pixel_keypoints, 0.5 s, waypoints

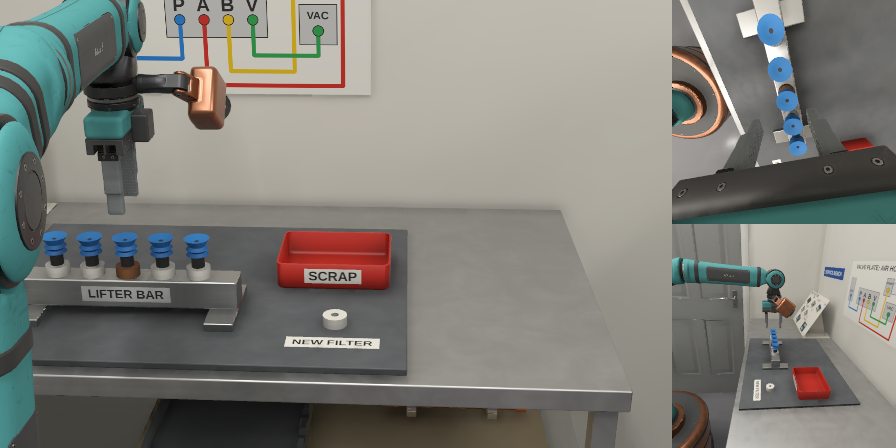R -275 -37 1252, 1 92 38, 6 -38 92, 55. Camera 616, -1 -93 -38

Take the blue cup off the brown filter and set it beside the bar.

R283412531284557530299523529
